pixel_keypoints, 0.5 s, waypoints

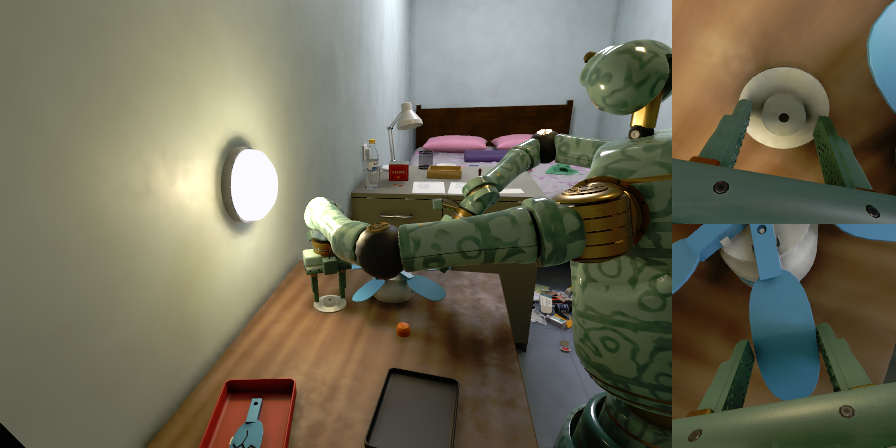R 265 101 1068, -49 86 14, -26 -30 92, 55. L -17 177 1021, 5 94 34, 98 -12 18, 55. Base. Camera 1317, -5 -94 -34

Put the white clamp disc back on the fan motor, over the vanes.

R624498500 L490544504507606504478613504 B500500500
